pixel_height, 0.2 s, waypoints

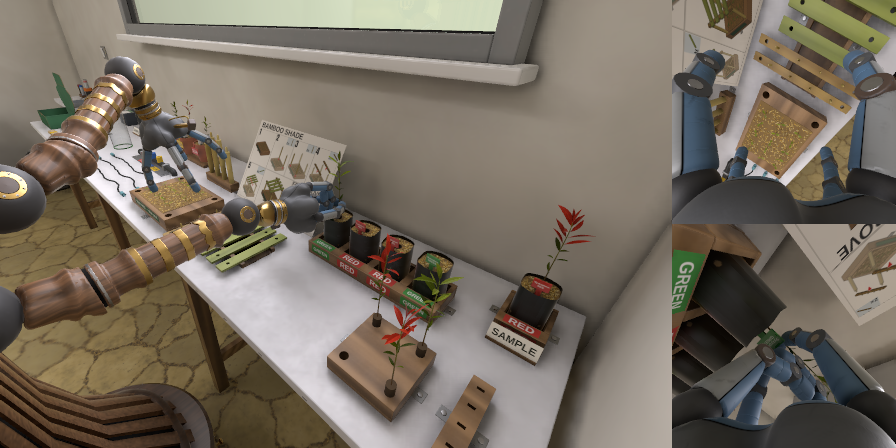R 14 409 767, 75 20 63, 15 -98 13, 0, tips 0 34 115, 8 0 177, 0 -7 140, -10 0 178. L -437 374 896, 24 95 22, 49 8 -87, 195, tips 0 110 179, 110 0 179, 0 -110 179, -110 0 179. Base. Camera 561, 1 53 85, 100 -2 0

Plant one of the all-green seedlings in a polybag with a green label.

R337204150500500500500t500500503i493500496m500496494r506501497 L188169188 B500500500
